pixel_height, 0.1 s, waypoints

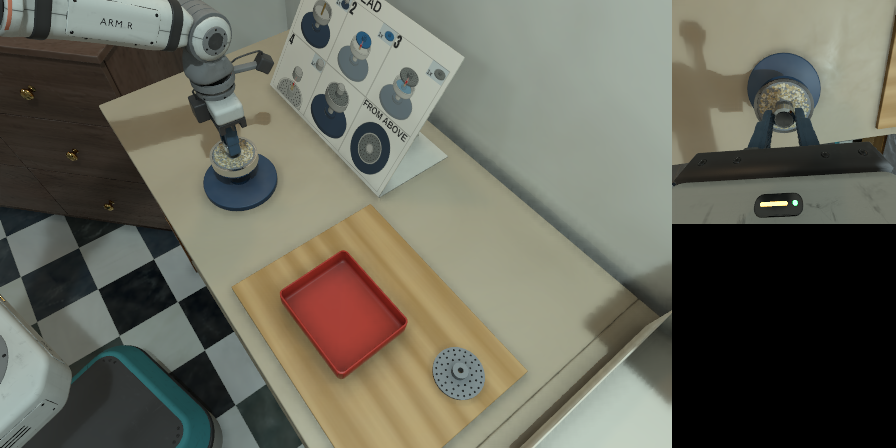R -191 592 574, 0 100 0, 50 0 -86, 29. Camera 709, 1 83 55, 100 -1 0

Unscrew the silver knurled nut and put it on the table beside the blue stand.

R229140119500501500471
